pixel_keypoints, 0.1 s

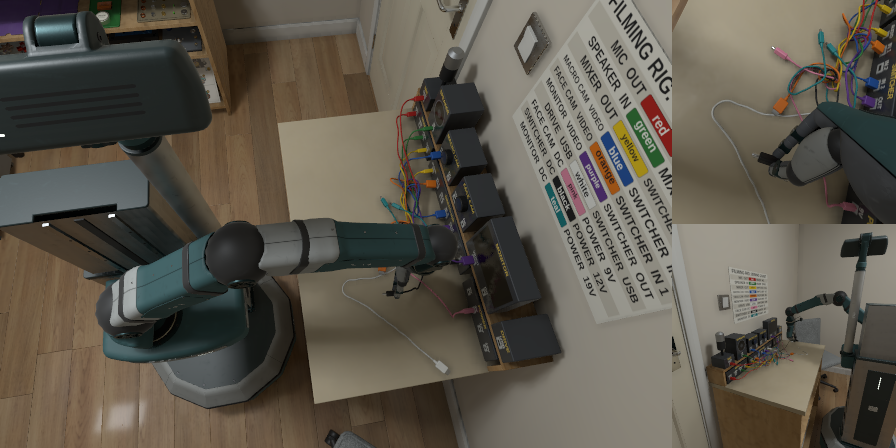R 144 155 919, -22 84 50, 15 -48 87, 0, tips 12 35 125, 17 54 126, 6 45 63. Base. Camera 996, 4 -38 -92

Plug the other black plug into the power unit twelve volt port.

R582541485559599497562592496t508524491i503479491m500500500 B500500500
